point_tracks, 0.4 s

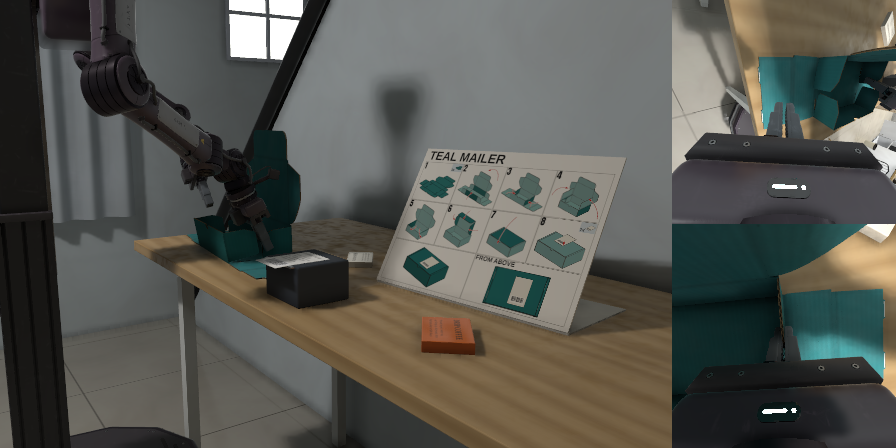R -163 49 1448, 37 86 34, 46 15 -87, 2. L -368 -64 1782, 40 88 -27, 32 -41 -86, 4. Base. Camera 329, 0 -99 -17
0: (244.2, 199.1, 1.407)
1: (264.1, 242.9, 1.458)
2: (267.6, 244.6, 1.439)
10: (193.8, 165.7, 1.814)
11: (208.4, 199.2, 1.771)
12: (207.3, 202.8, 1.792)
base: (0.000, 0.000, 0.000)

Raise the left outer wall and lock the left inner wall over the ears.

0: (243.9, 200.2, 1.408)
1: (263.3, 244.3, 1.458)
2: (266.5, 245.8, 1.440)
10: (198.5, 189.2, 1.874)
11: (213.0, 220.1, 1.822)
12: (211.7, 223.6, 1.838)
base: (0.000, 0.000, 0.001)
